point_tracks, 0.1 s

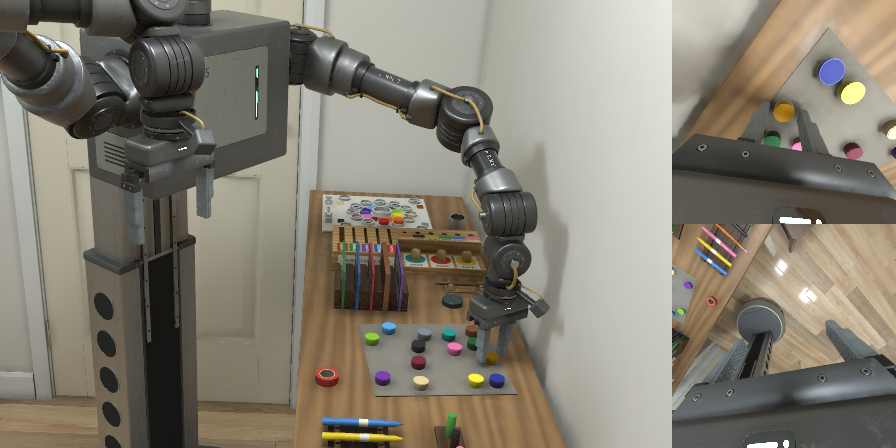R -220 -4 1074, -5 92 39, -59 29 -75, 110. L 297 244 1529, -5 92 39, -86 16 -49, 40. Base. Camera 833, 5 -92 -39
0: (168.0, 133.4, 1.027)
1: (205.2, 206.5, 1.123)
2: (132.7, 234.1, 1.025)
10: (499.2, 295.5, 1.482)
11: (478.6, 354.8, 1.514)
12: (502.7, 347.4, 1.544)
base: (0.000, 0.000, 0.000)

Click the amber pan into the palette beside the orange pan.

0: (167.7, 133.4, 1.027)
1: (205.0, 206.5, 1.123)
2: (132.5, 234.1, 1.025)
10: (499.1, 296.4, 1.483)
11: (478.6, 355.7, 1.515)
12: (502.6, 348.3, 1.545)
